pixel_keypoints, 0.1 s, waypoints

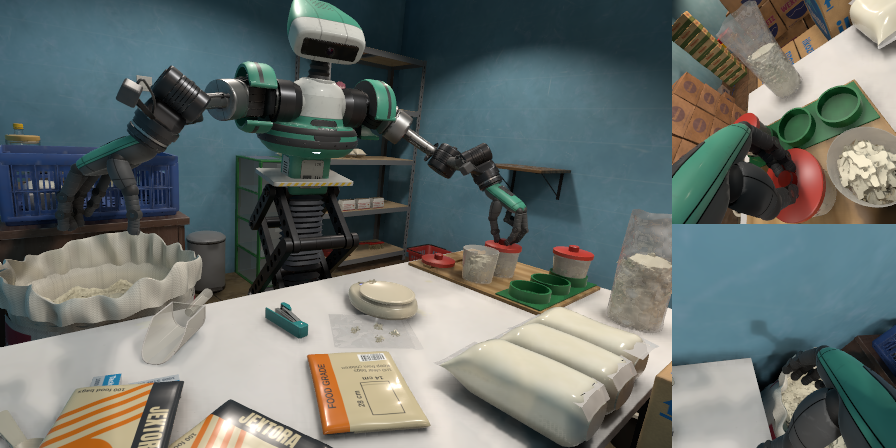R -342 0 578, -7 100 5, -100 -7 4, 85, tips 15 -3 124, 21 97 126, 4 97 126, -13 98 122, -27 94 107. L 420 37 1004, -7 97 22, -77 -19 61, 13, tips 14 -33 124, 23 -60 125, 5 -62 125, -10 -43 56, -22 -42 51. Base. Camera 1083, 7 -97 -22

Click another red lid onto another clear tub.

R269374498302503498229495498t500499500i500500500m500501500r500500500l500503499 L675441497661511493671514500t503473490i498512495m500514494r500500500l501501501 B500500500
